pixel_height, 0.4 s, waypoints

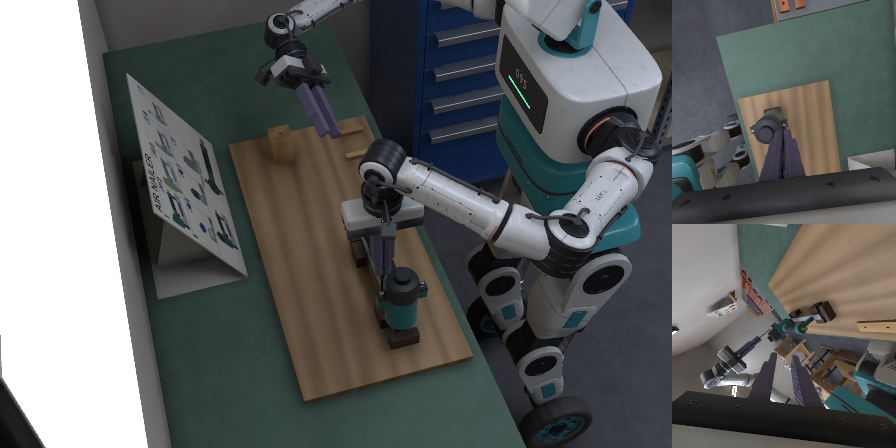R -53 1234 1302, 40 31 -86, 59 63 50, 26. L 44 1234 952, 1 100 0, -98 1 -22, 3. Base. Camera 1487, -2 76 65, 100 3 0

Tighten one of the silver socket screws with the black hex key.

R328130252 L382264255500396500501 B500500500
